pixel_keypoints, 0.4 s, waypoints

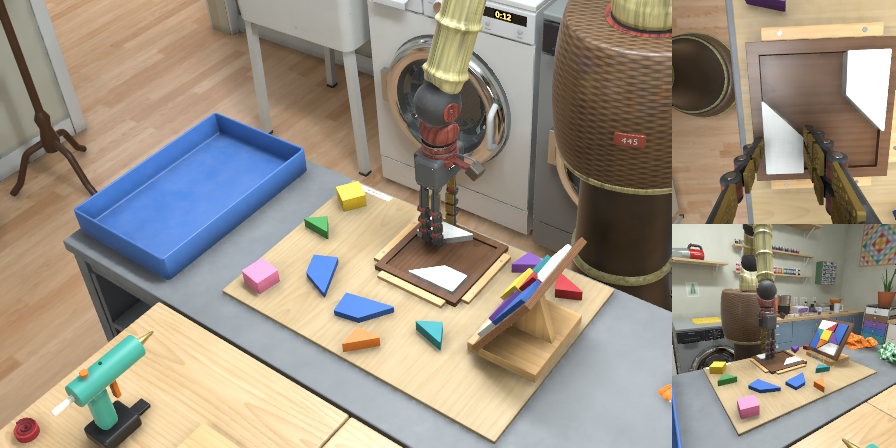R 203 2 1750, 10 76 64, -63 55 -55, 49. Camera 1194, -10 -76 -64

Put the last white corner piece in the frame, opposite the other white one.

R603427501617484503592519498
